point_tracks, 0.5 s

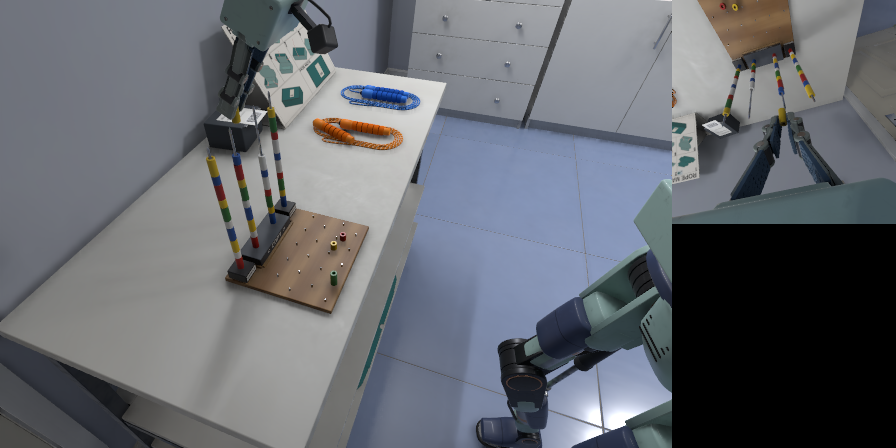R -146 -176 559, -46 51 73, -35 65 -67, 12. Camera 1379, -1 -72 -70
0: (258.9, 25.1, 0.471)
1: (238.2, 94.1, 0.570)
2: (226.2, 104.1, 0.548)

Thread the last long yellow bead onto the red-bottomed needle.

0: (250.0, 28.9, 0.473)
1: (229.6, 97.0, 0.571)
2: (218.4, 106.2, 0.551)
